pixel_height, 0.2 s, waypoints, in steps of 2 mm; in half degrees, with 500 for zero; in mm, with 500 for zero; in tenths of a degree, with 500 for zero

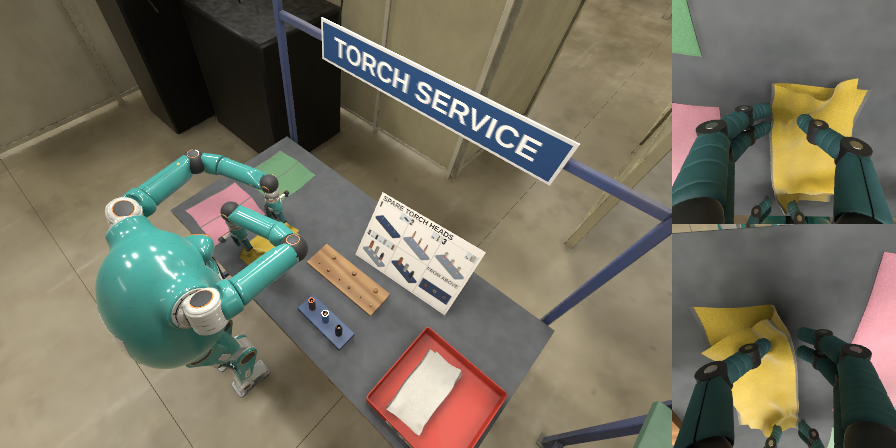R -381 1277 801, -1 100 1, -70 -1 71, 28, tips 0 -24 145, 12 22 147, -12 22 146. L -256 1278 927, 0 100 -1, 71 -1 -71, 28, tips 0 23 146, 12 -22 147, -12 -22 147. Base. Camera 2166, 0 82 58, 100 0 0

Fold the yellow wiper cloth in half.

R242241464501500501506t500498500i500502500m500503500 L276215464500499500506t500503500i500498500m500498500 B500500500
